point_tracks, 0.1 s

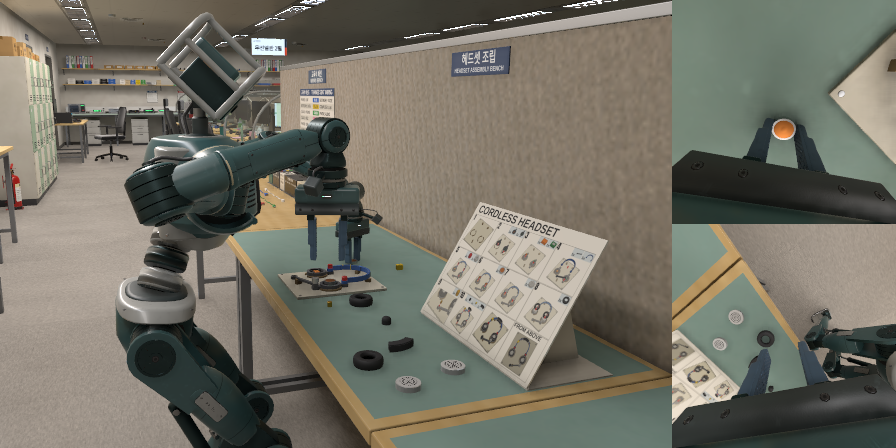R -15 52 1103, 0 98 21, -100 -1 4, 39. L 52 107 1926, 0 98 20, -67 15 -73, 30. Base. Camera 517, 0 -98 -21
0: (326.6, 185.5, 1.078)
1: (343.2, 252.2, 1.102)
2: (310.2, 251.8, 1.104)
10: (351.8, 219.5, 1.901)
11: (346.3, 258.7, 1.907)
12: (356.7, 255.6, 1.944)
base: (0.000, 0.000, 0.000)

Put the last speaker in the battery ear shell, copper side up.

10: (351.8, 216.3, 1.899)
11: (347.4, 255.3, 1.909)
12: (355.8, 252.8, 1.938)
